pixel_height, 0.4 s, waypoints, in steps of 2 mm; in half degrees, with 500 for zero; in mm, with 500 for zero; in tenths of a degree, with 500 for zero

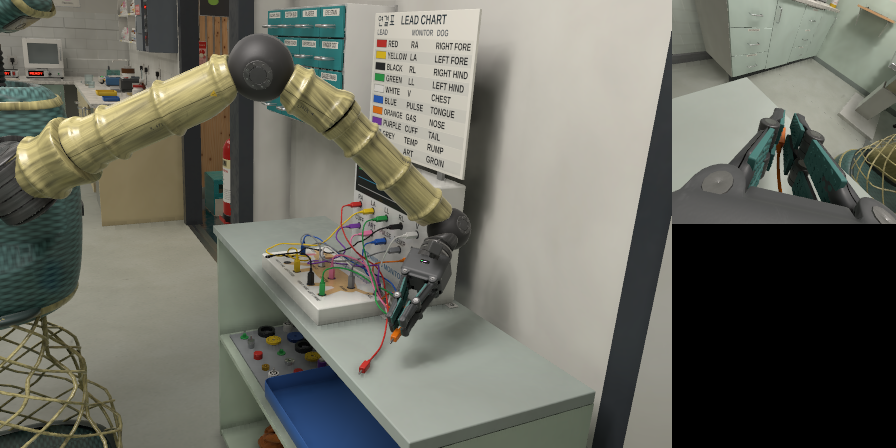R 137 475 1002, -45 54 -71, -86 -5 51, 11. Base. Camera 1328, 1 29 96, 100 -4 0

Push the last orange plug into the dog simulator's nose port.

R382285450547504491489 B500500500
